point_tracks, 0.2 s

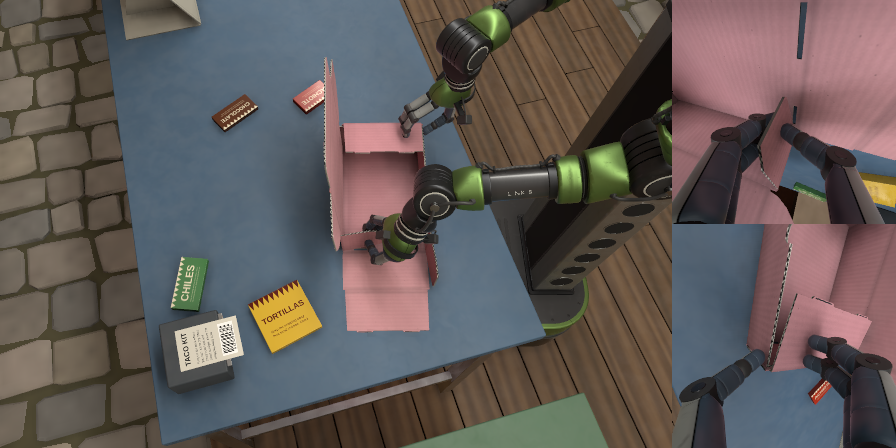R 174 -204 1217, -50 53 69, -79 4 -61, 43, tips 0 -29 143, 12 34 146, -12 28 145. L 69 35 1159, -41 9 91, -9 99 -14, 0, tips 0 4 143, 12 -10 148, -12 -9 146. Base. Camera 1105, 0 -43 -90
0: (452.1, 89.0, 1.134)
1: (426.7, 128.6, 1.236)
2: (405.8, 126.9, 1.198)
3: (0.000, -0.029, 0.143)
4: (0.012, 0.034, 0.146)
5: (-0.012, 0.028, 0.145)
10: (399.2, 236.5, 1.050)
11: (368.5, 245.3, 1.157)
12: (369.3, 235.5, 1.160)
13: (0.000, 0.004, 0.143)
14: (0.012, -0.010, 0.148)
15: (-0.012, -0.009, 0.146)
base: (0.000, 0.000, 0.000)

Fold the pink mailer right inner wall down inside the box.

0: (447.3, 89.3, 1.138)
1: (420.2, 129.4, 1.233)
2: (408.0, 129.6, 1.210)
3: (0.000, -0.017, 0.141)
4: (0.012, 0.020, 0.143)
5: (-0.012, 0.015, 0.143)
10: (398.6, 237.0, 1.053)
11: (368.7, 245.6, 1.161)
12: (369.5, 235.9, 1.164)
13: (0.000, -0.006, 0.140)
14: (0.012, 0.019, 0.130)
15: (-0.012, 0.007, 0.138)
